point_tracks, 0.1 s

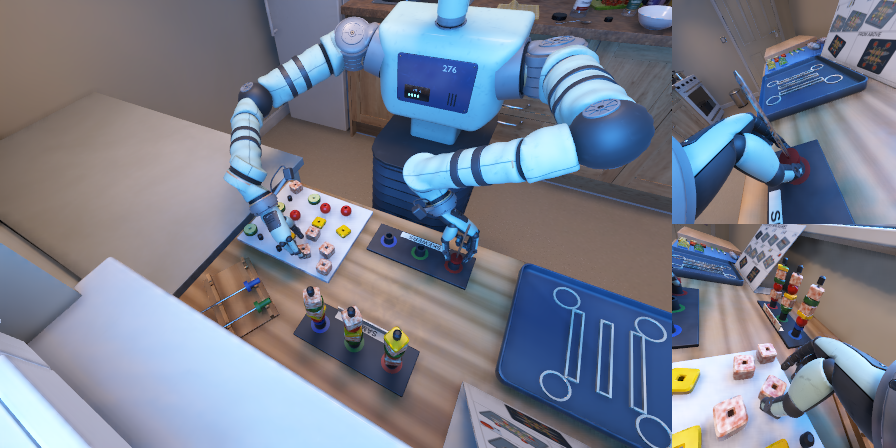R -81 50 726, 49 50 72, 17 75 -64, 29, tips 13 10 104, 12 68 105, 5 36 62. L 267 74 682, -2 90 45, -96 -14 24, 12, tips 13 -22 104, 13 -55 105, 6 -38 53. Base. Camera 634, -8 -63 -77
0: (267.7, 218.4, 0.640)
1: (299.6, 236.1, 0.742)
2: (301.8, 252.8, 0.710)
3: (0.013, 0.010, 0.104)
4: (0.012, 0.068, 0.105)
5: (0.005, 0.036, 0.062)
10: (467.4, 206.6, 0.629)
11: (448.4, 255.3, 0.686)
12: (463.6, 257.6, 0.678)
13: (0.013, -0.022, 0.104)
14: (0.013, -0.055, 0.105)
15: (0.006, -0.038, 0.053)
base: (0.000, 0.000, 0.000)

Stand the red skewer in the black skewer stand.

0: (270.3, 223.0, 0.653)
1: (301.3, 241.2, 0.752)
2: (303.0, 255.1, 0.726)
3: (0.013, 0.016, 0.104)
4: (0.012, 0.063, 0.105)
5: (0.005, 0.037, 0.062)
10: (467.3, 206.4, 0.629)
11: (451.1, 255.5, 0.685)
12: (460.6, 257.0, 0.680)
13: (0.013, -0.023, 0.104)
14: (0.013, -0.054, 0.105)
